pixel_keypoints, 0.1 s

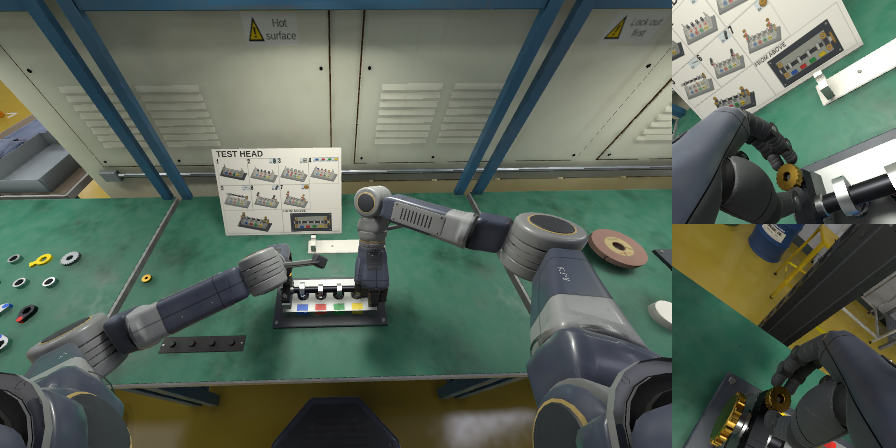R 98 170 631, 0 65 76, 0 76 -65, 22, tips 15 28 124, 24 65 125, 6 65 125, -10 40 66, -21 39 59. L -132 133 664, 0 66 75, 17 74 -65, 23, tips 15 -27 124, 24 -64 125, 6 -66 125, -10 -40 66, -22 -39 60. Base. Camera 711, 0 -66 -75

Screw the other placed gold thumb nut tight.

R544561501538593490536605511t502519494i499492498m500491496r500500497l501500497 L442533502449578511452567492t503473490i498512495m500511495r500500498l501500497 B500500500
